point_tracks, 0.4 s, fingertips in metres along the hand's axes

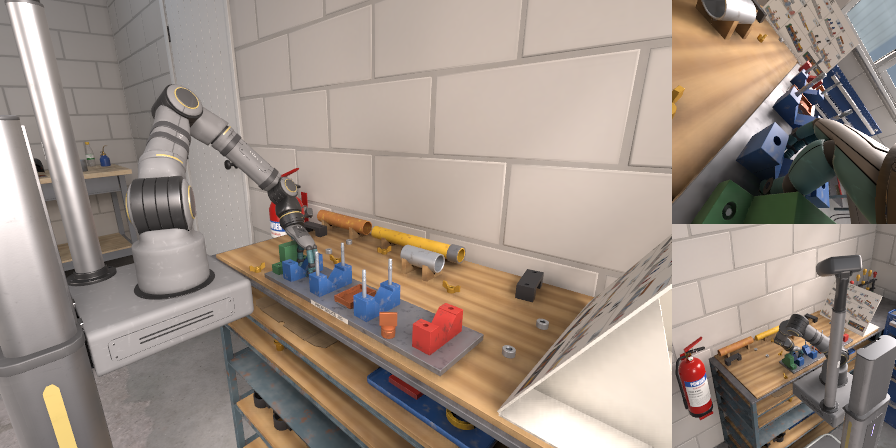R -76 117 926, -2 97 24, 56 21 -80, 37, tips 13 11 105, 18 59 105, 4 62 106. Base. Camera 411, -4 -96 -28
0: (305.5, 223.0, 0.897)
1: (300.2, 264.7, 0.949)
2: (311.1, 271.6, 0.903)
3 thumb: (0.013, 0.011, 0.105)
4 index: (0.018, 0.059, 0.105)
5 middle: (0.004, 0.062, 0.106)
base: (0.000, 0.000, 0.000)

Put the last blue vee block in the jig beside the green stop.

0: (305.3, 209.5, 0.888)
1: (298.6, 251.6, 0.945)
2: (312.5, 259.4, 0.889)
3 thumb: (0.013, 0.004, 0.104)
4 index: (0.018, 0.071, 0.105)
5 middle: (0.004, 0.072, 0.105)
